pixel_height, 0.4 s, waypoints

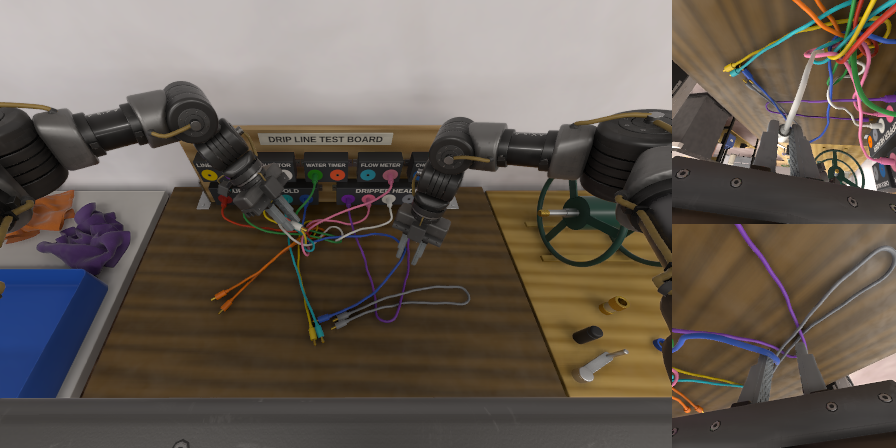R 173 610 344, -16 94 -30, 87 -1 -50, 28. L -100 516 376, 54 80 -26, 44 0 90, 14. Base. Head 0 54. Camera 725, 0 81 58, 100 0 0

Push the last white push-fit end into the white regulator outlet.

R407255115500500500499 L287209218500461499486 B500500500
